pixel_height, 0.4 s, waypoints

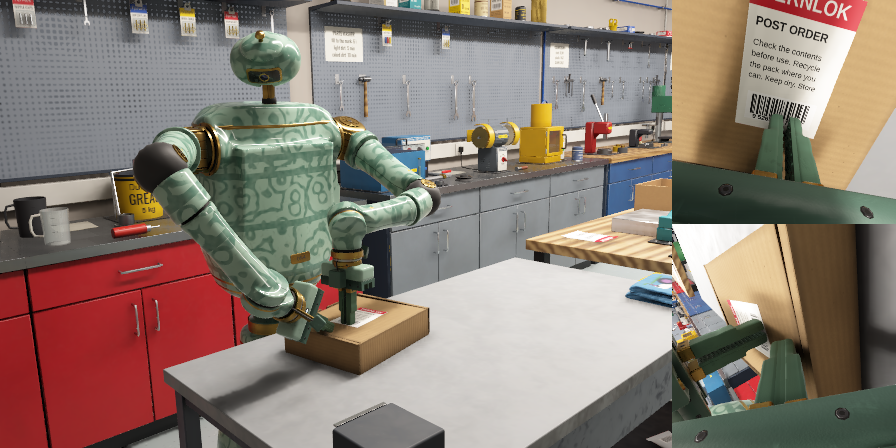R -35 448 1193, 52 57 64, -36 82 -44, 0. L 10 448 1237, -2 100 -4, 78 -1 -63, 5. Base. Camera 525, -1 19 98, 100 4 0

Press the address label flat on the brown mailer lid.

R326326075500500501500 L356318075499500500503 B500500500
